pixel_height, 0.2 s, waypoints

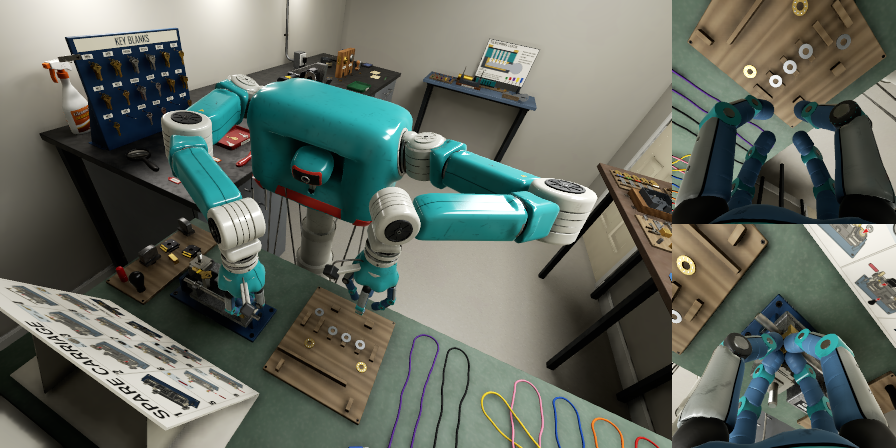R -111 536 361, 1 100 -1, -90 1 44, 8, tips 0 -11 123, 9 0 122, 0 11 123, -9 0 122. L 126 489 362, 0 100 -1, -90 0 43, 28, tips 0 21 123, 21 0 123, 0 -20 123, -21 0 123. Base. Camera 661, 9 64 76, 99 -14 0

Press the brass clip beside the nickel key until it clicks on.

R244304125501498500519t500490500i517500503m500510500r483500503 L364300172500500500500t500500500i500500499m500500499r500500500 B500500500
